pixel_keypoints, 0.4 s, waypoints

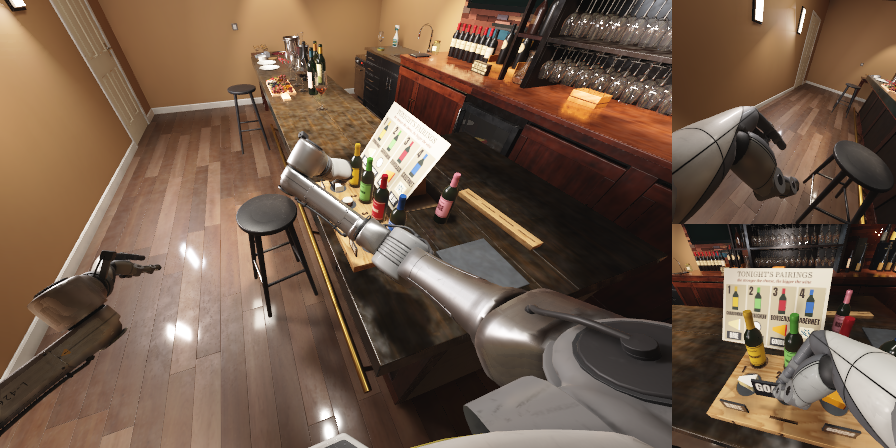R -6 -155 854, -17 22 96, 97 -13 20, 0, tips 17 41 135, 18 55 135, 7 49 67, -11 46 60. L -513 104 677, 30 6 95, 90 31 -31, 29, tips 13 -19 134, 17 -83 136, 7 -47 80, -11 -44 72. Base. Head -18 44. Camera 633, 0 -72 -69

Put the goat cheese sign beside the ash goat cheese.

R503441540493460534499459534t505515495i501494497m500500500r500500500 L258563500319562498305550502t500500500i500500500m500500500r500500500 B500500500
